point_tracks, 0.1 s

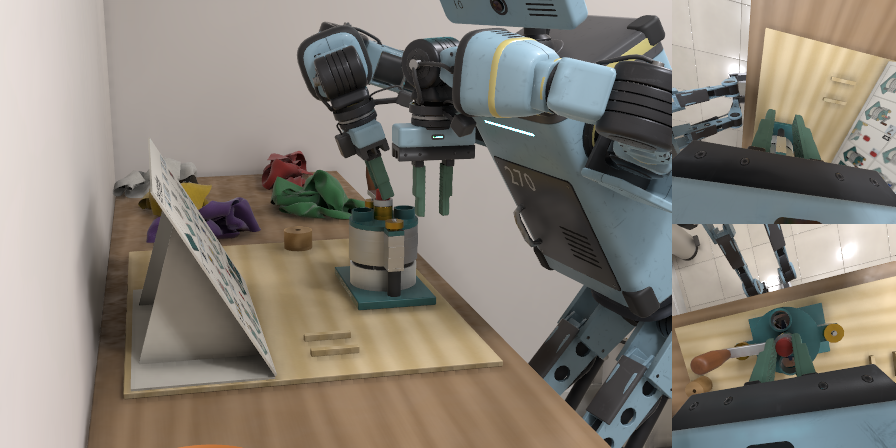R 80 -58 1621, 35 89 30, 19 24 -95, 23. L 140 -25 1415, 1 97 25, -99 5 -16, 25. Base. Camera 536, -1 -97 -25
0: (358.4, 121.9, 1.585)
1: (379.9, 185.5, 1.641)
2: (386.0, 190.9, 1.601)
10: (432.5, 124.0, 1.385)
11: (416.0, 206.7, 1.412)
12: (446.0, 205.2, 1.419)
base: (0.000, 0.000, 0.000)

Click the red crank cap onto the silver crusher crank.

0: (358.4, 120.2, 1.583)
1: (381.6, 185.4, 1.628)
2: (384.5, 187.8, 1.609)
10: (432.4, 123.8, 1.385)
11: (415.9, 206.5, 1.411)
12: (445.9, 205.1, 1.419)
base: (0.000, 0.000, 0.001)
